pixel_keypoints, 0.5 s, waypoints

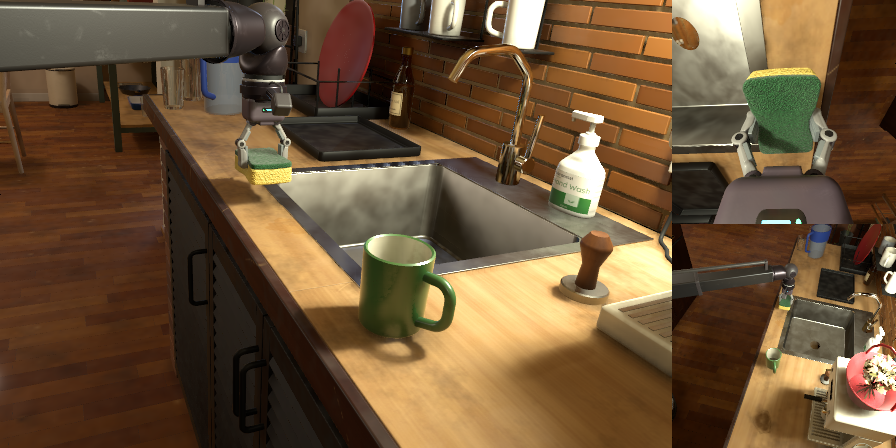R -114 -96 862, -5 95 32, -90 10 -43, 51. Camera 318, 8 -92 -39

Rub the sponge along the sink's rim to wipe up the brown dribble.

R428228472448351473407351474
